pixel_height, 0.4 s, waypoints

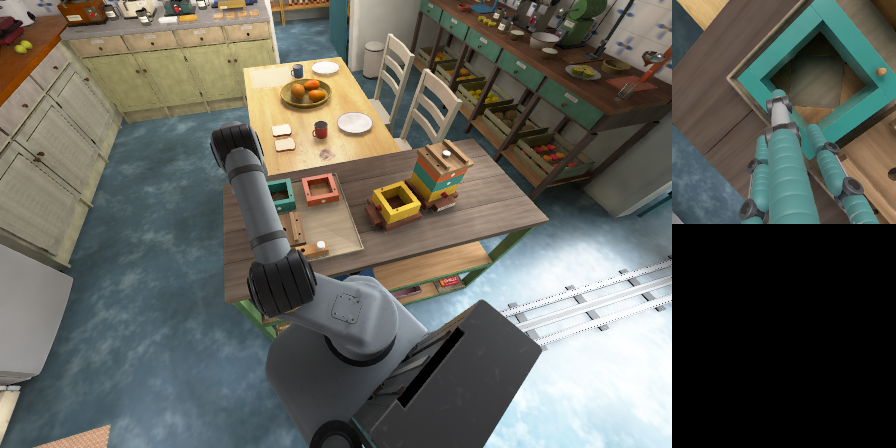R -303 759 704, -8 94 34, 97 -1 25, 48. Base. Head -41 55. Camera 864, 0 82 57, 100 0 0

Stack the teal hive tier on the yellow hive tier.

R263193057500500501500 B500500500
